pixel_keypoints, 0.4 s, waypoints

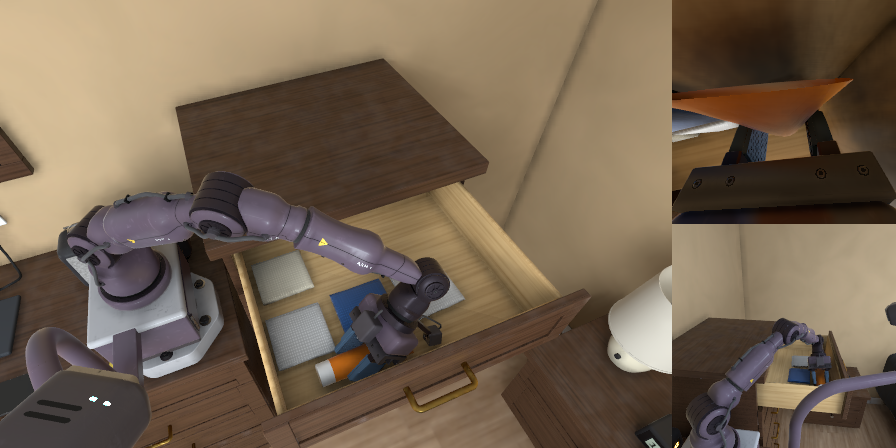R 29 217 629, -58 75 32, 41 60 -69, 40. Camera 1668, -4 -66 -75

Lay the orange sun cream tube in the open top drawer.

R564624499507671509528732490
